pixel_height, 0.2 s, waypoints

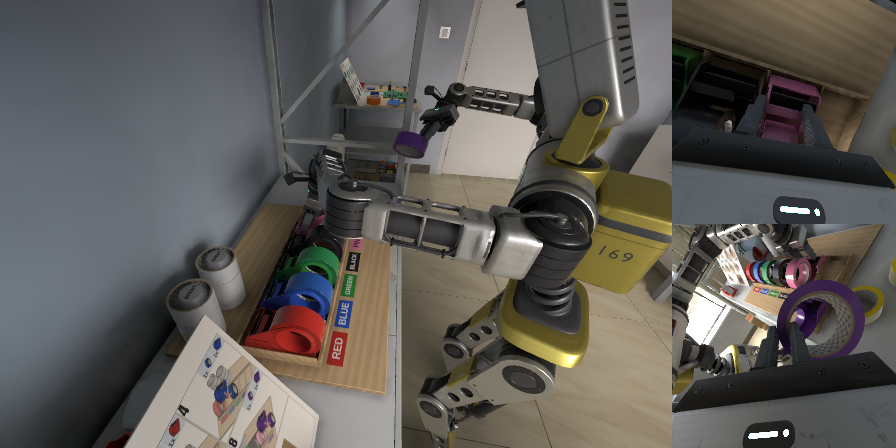R 282 346 934, -59 46 -67, -55 37 75, 17. L -84 526 728, -33 94 7, 11 -3 99, 49. Base. Camera 605, 0 59 80, 100 -1 0

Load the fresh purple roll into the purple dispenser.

R423137260500500500483 L305221076499500497481 B500500500
